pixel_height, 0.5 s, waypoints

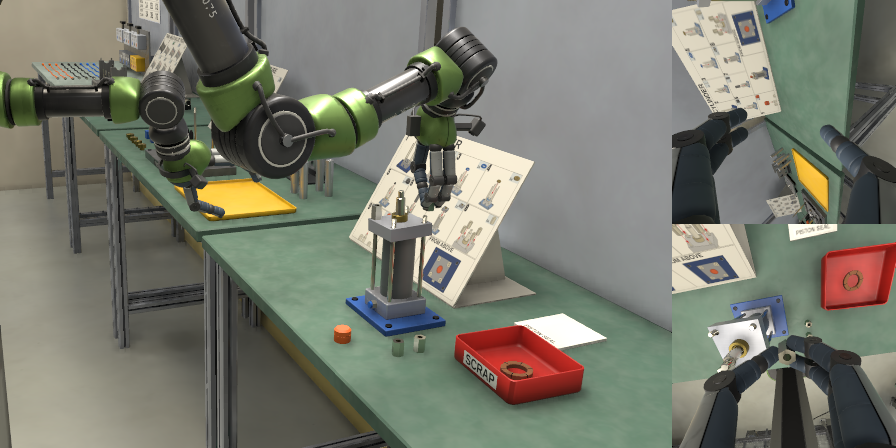R 163 333 1230, 0 100 0, 37 0 -93, 6, tips 0 -12 145, 12 12 146, -12 11 146. L -170 382 1393, 67 56 48, -64 77 0, 80, tips 0 49 145, 12 -48 147, -12 -48 147. Base. Camera 569, 1 30 95, 100 -4 0

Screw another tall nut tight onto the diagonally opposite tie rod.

R424197222500492500494t500514493i500487494m500489495 L234191188500500500501t500500500i500500500m500500500 B500500500
